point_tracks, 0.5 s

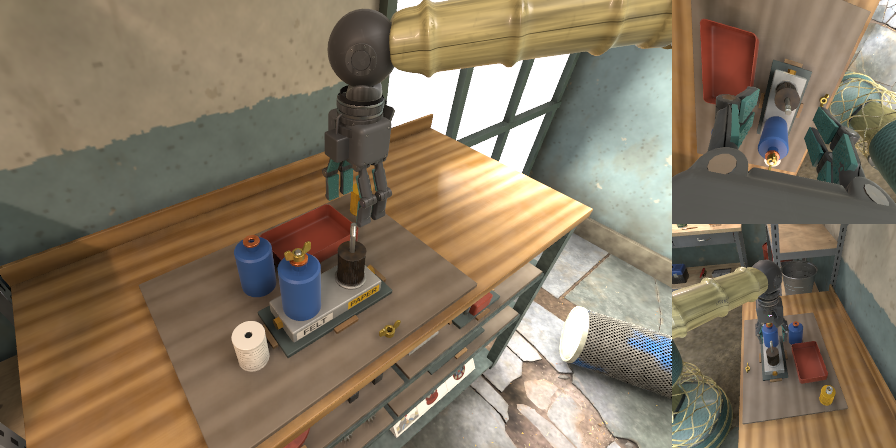R 30 -39 602, -1 76 65, 58 54 -61, 72. Camera 593, 1 -76 -65
0: (357.5, 131.8, 0.524)
1: (337.2, 186.0, 0.630)
2: (371.7, 214.0, 0.574)

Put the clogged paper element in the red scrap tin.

0: (353.4, 191.6, 0.577)
1: (335.4, 232.8, 0.682)
2: (366.9, 262.4, 0.626)
